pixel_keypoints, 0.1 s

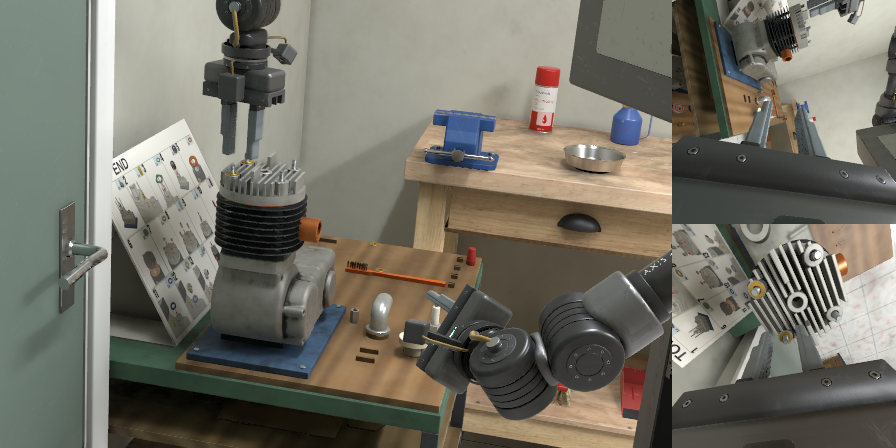R -139 -111 1633, -8 95 31, 89 21 -41, 30. L 112 109 1361, -35 -23 91, 54 -84 -1, 30. Base. Camera 1542, 8 -95 -31

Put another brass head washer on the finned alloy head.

R432246527413361526442369526 L636678501601604501580656501 B500500500
